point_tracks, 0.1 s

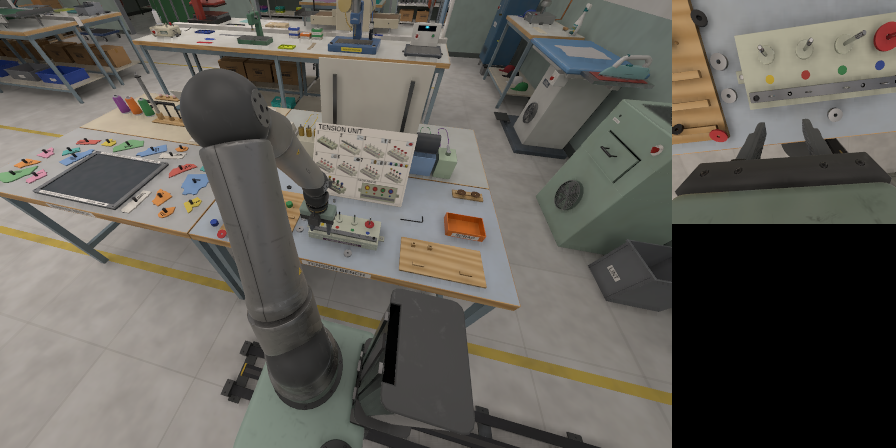R -55 18 822, 2 59 81, 96 21 -18, 51. Base. Camera 736, 0 -64 -77
0: (316.8, 206.0, 0.726)
1: (310.2, 225.8, 0.829)
2: (329.3, 230.1, 0.816)
base: (0.000, 0.000, 0.000)

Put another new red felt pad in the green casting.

0: (300.8, 208.4, 0.725)
1: (296.6, 227.3, 0.830)
2: (315.3, 231.9, 0.816)
